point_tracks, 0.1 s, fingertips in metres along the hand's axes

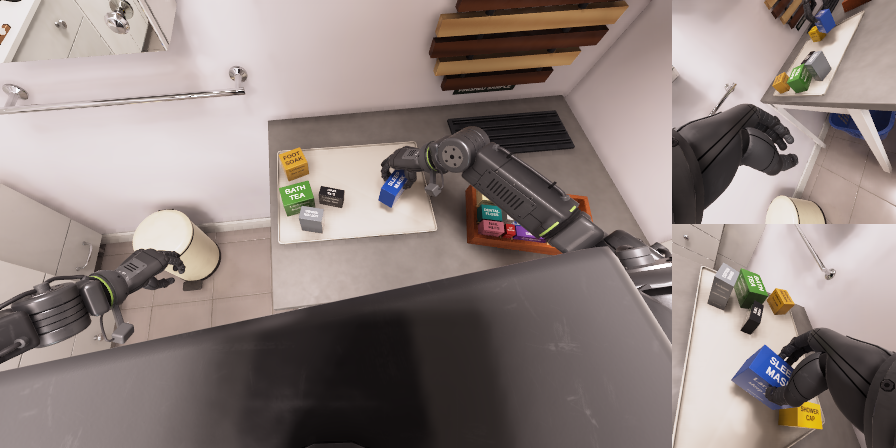R 148 -106 715, 1 41 91, -82 -52 24, 36, tips 13 15 104, 20 63 105, 5 63 105, -8 34 50, -18 34 45. L -332 103 598, 4 32 95, -44 86 -27, 12, tips 13 -26 105, 20 -52 105, 6 -51 105, -9 -34 56, -18 -33 50. Base. Head -12 66. Camera 729, 0 -41 -91
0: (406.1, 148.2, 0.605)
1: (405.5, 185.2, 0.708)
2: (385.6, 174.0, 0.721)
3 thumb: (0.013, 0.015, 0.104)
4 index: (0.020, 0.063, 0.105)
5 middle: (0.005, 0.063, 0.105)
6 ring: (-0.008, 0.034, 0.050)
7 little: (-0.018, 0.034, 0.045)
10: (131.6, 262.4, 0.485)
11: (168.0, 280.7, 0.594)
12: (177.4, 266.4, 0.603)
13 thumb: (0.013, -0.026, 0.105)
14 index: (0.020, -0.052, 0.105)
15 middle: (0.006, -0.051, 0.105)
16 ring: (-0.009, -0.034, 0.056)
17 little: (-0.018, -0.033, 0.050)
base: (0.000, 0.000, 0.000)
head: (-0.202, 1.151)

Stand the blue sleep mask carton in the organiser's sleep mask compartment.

0: (443.2, 138.5, 0.560)
1: (433.9, 179.5, 0.663)
2: (419.8, 168.8, 0.676)
3 thumb: (0.013, 0.027, 0.102)
4 index: (0.020, 0.057, 0.104)
5 middle: (0.005, 0.057, 0.104)
6 ring: (-0.008, 0.034, 0.049)
7 little: (-0.018, 0.034, 0.044)
10: (131.7, 262.5, 0.485)
11: (168.1, 280.7, 0.594)
12: (177.4, 266.6, 0.603)
13 thumb: (0.013, -0.026, 0.104)
15 middle: (0.006, -0.051, 0.104)
head: (-0.202, 1.150)
